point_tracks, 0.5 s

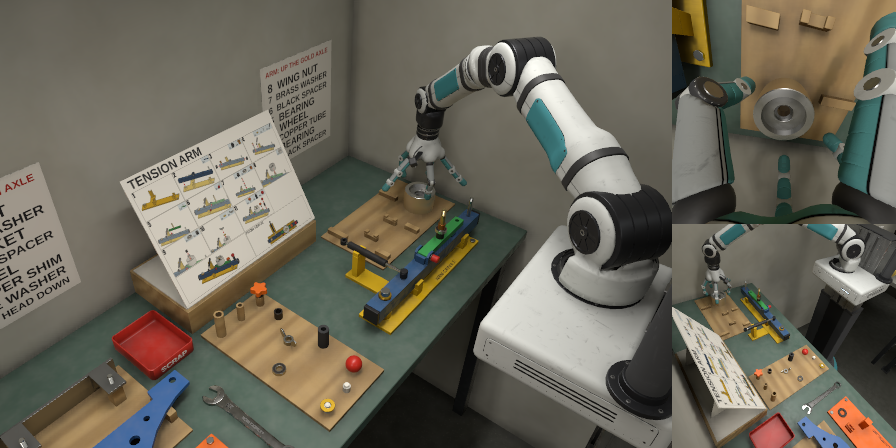R 240 -118 1585, -2 79 61, -15 -61 78, 110, tips 0 -63 147, 112 -37 129, 37 51 147, -37 51 147, -110 -36 131. Base. Camera 953, 2 -79 -61
0: (425.1, 143.8, 1.511)
1: (426.7, 194.3, 1.534)
2: (414.1, 168.8, 1.635)
3: (0.000, -0.063, 0.147)
4: (0.112, -0.037, 0.129)
5: (0.037, 0.051, 0.147)
6: (-0.037, 0.051, 0.147)
7: (-0.110, -0.036, 0.131)
base: (0.000, 0.000, 0.000)

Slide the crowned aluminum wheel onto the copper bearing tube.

0: (423.7, 156.1, 1.534)
1: (424.0, 204.0, 1.562)
2: (413.5, 181.4, 1.652)
3: (0.000, -0.056, 0.147)
4: (0.113, -0.037, 0.129)
5: (0.032, 0.044, 0.147)
6: (-0.032, 0.044, 0.147)
7: (-0.112, -0.037, 0.129)
